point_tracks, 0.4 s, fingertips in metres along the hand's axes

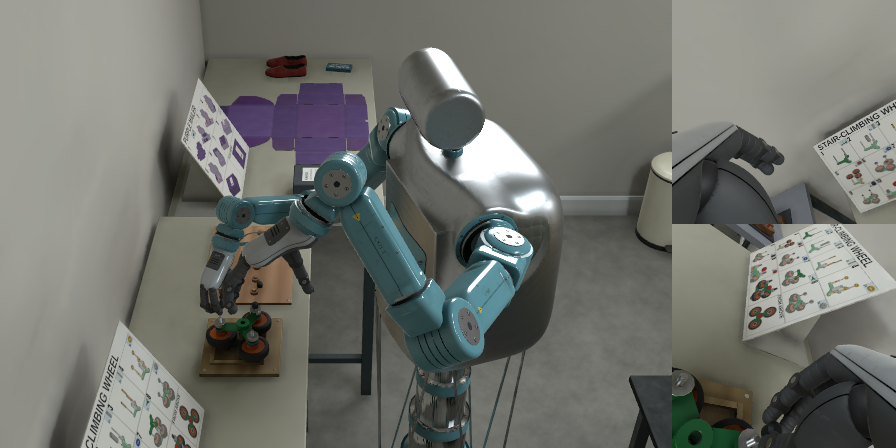R -268 189 2015, -1 82 58, -51 49 -70, 6, tips 15 34 125, 24 56 126, 6 55 125. L -99 105 1317, 0 82 58, 96 -16 24, 96, tips 15 12 123, 21 -106 124, 4 -106 125. Base. Camera 1437, 0 -82 -58
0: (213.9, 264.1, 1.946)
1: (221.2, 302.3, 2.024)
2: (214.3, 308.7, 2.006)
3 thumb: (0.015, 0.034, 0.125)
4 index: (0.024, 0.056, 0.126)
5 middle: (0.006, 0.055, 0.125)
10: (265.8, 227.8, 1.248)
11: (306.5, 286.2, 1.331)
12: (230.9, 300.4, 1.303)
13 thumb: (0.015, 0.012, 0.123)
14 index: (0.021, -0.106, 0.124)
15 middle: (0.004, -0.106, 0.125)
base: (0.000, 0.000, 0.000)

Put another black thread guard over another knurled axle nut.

0: (214.6, 267.8, 1.957)
1: (220.8, 307.4, 2.031)
2: (215.5, 312.2, 2.017)
3 thumb: (0.017, 0.049, 0.120)
4 index: (0.022, 0.049, 0.123)
5 middle: (0.006, 0.049, 0.123)
10: (265.7, 228.1, 1.247)
11: (306.4, 286.4, 1.330)
12: (230.8, 300.6, 1.303)
